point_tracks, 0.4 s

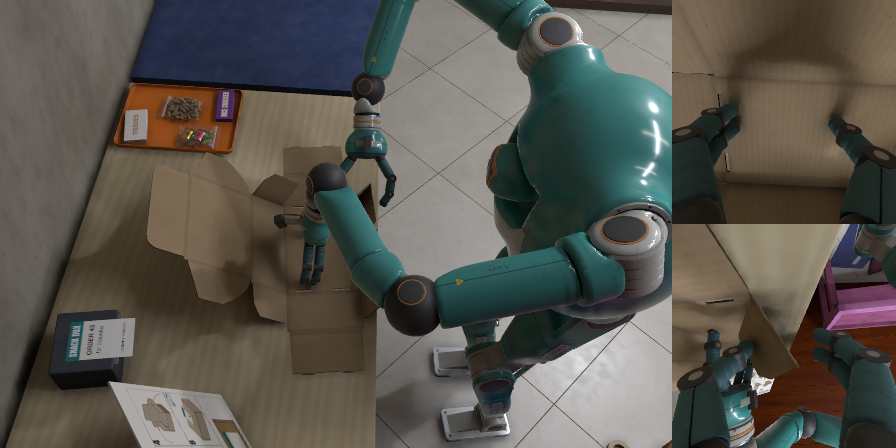R 62 -55 1421, -3 100 5, 100 3 2, 66, tips 0 -43 146, 12 40 147, -12 40 147. L -59 65 1371, -18 60 78, -7 -80 59, 100, tips 0 59 145, 12 -57 147, -12 -58 146. Base. Camera 1171, 4 -58 -81
0: (365.5, 141.7, 1.415)
1: (344.0, 197.2, 1.420)
2: (383.7, 198.2, 1.422)
3: (0.000, -0.043, 0.146)
4: (0.012, 0.040, 0.147)
5: (-0.012, 0.040, 0.147)
10: (315.9, 219.4, 1.277)
11: (305.5, 230.8, 1.407)
12: (308.3, 278.7, 1.335)
13: (0.000, 0.059, 0.145)
14: (0.012, -0.057, 0.147)
15: (-0.012, -0.058, 0.146)
base: (0.000, 0.000, 0.000)

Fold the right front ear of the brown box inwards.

0: (357.9, 133.5, 1.421)
1: (336.5, 188.8, 1.426)
2: (376.3, 189.7, 1.429)
3: (0.000, -0.042, 0.146)
5: (-0.012, 0.041, 0.147)
10: (316.1, 223.1, 1.285)
11: (306.2, 237.0, 1.410)
12: (308.3, 278.8, 1.347)
13: (0.000, 0.057, 0.146)
14: (0.012, -0.058, 0.147)
15: (-0.012, -0.053, 0.147)
